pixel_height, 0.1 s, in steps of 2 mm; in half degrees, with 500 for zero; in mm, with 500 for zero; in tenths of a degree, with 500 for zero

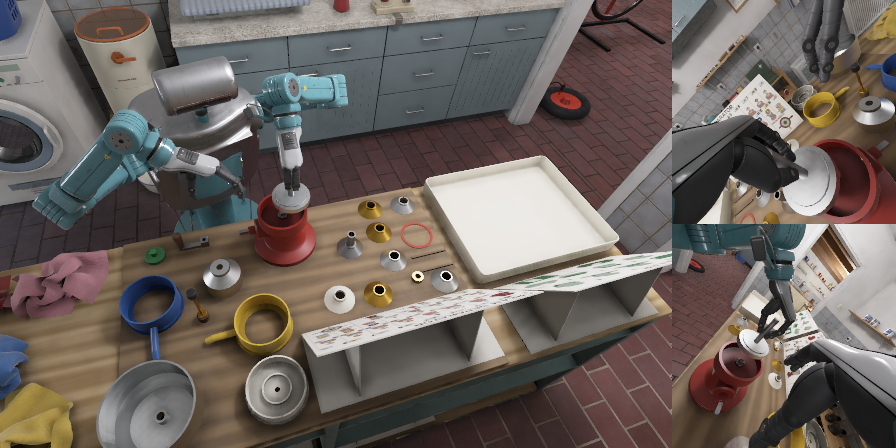R -251 672 610, 17 99 -1, 98 -17 -5, 96, tips 15 -12 123, 21 106 124, 4 106 125. L -87 708 683, 0 100 0, -29 0 96, 7, tips 16 -36 124, 24 -58 125, 6 -58 126. Base. Camera 1767, 3 79 61, 100 -4 0

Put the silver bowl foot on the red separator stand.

R215191547t500500500i500500500 L279189517500500500493t501481493i498508497m499510495
